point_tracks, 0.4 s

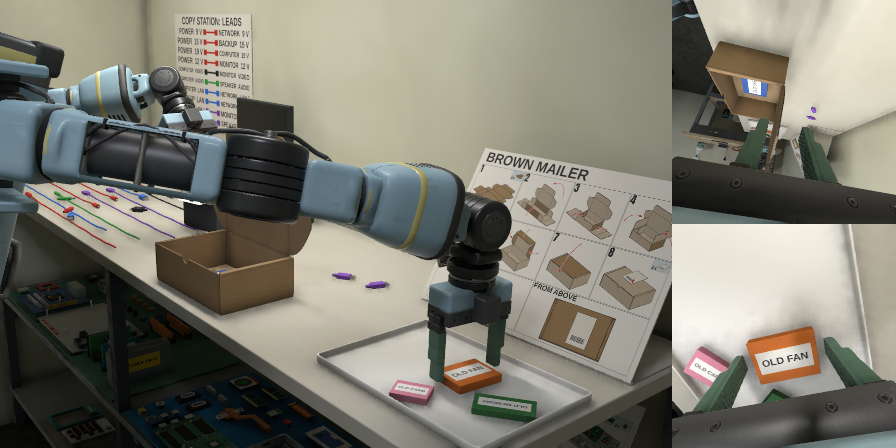R 182 197 1069, -2 96 27, 86 -12 50, 92. L -273 -125 1580, 44 83 -34, 78 -17 60, 37. Base. Camera 495, 1 -96 -26
0: (470.6, 282.4, 1.036)
1: (433.1, 371.3, 1.041)
2: (494.6, 354.7, 1.096)
10: (182.3, 117.8, 1.621)
11: (215.8, 161.4, 1.597)
12: (191.6, 164.6, 1.562)
base: (0.000, 0.000, 0.000)

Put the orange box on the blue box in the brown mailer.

0: (469.6, 287.4, 1.039)
1: (432.4, 376.1, 1.043)
2: (493.8, 359.0, 1.099)
10: (181.8, 117.6, 1.620)
11: (215.5, 161.1, 1.596)
12: (191.2, 164.4, 1.562)
